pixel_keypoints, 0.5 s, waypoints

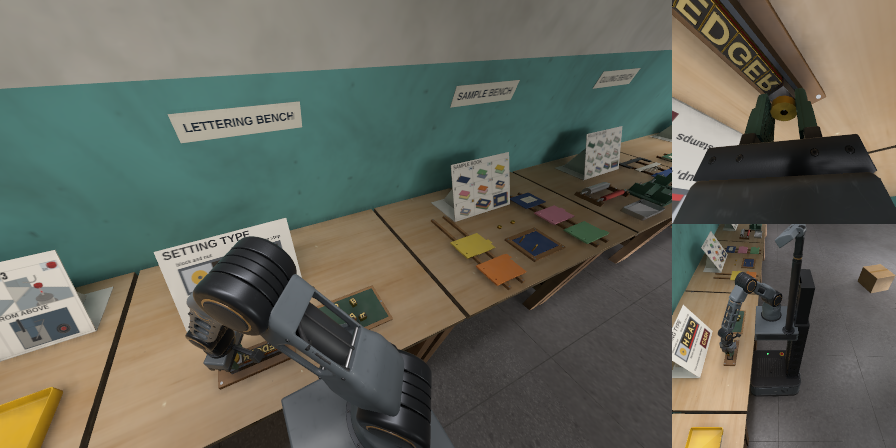R -295 388 647, 1 75 66, -7 66 -75, 28. Base. Camera 792, 0 -75 -66

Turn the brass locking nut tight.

R383673499400681507395716490 B500500500
